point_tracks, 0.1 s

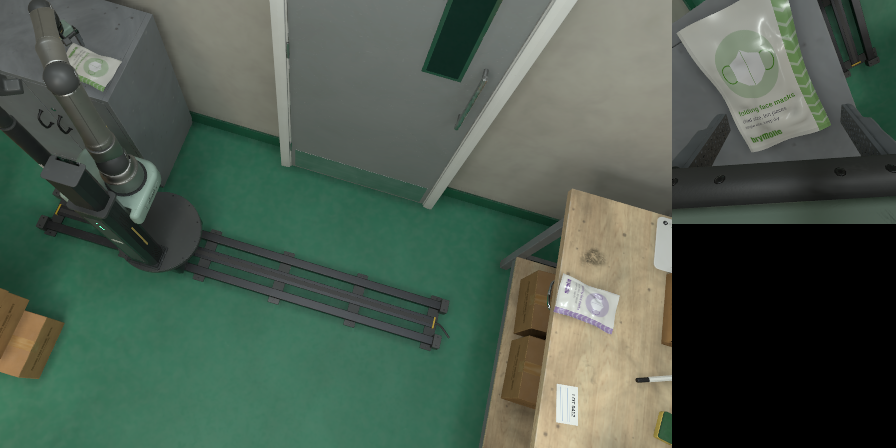R -1009 -647 1949, -7 33 94, -62 72 -29, 110. Base. Camera 1828, 7 -32 -94
0: (53.9, 30.4, 1.836)
1: (81.3, 41.3, 1.968)
2: (54.5, 62.8, 1.930)
base: (0.000, 0.000, 0.000)

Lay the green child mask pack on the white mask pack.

0: (57.5, 31.6, 1.856)
1: (82.6, 40.7, 1.990)
2: (60.1, 64.8, 1.950)
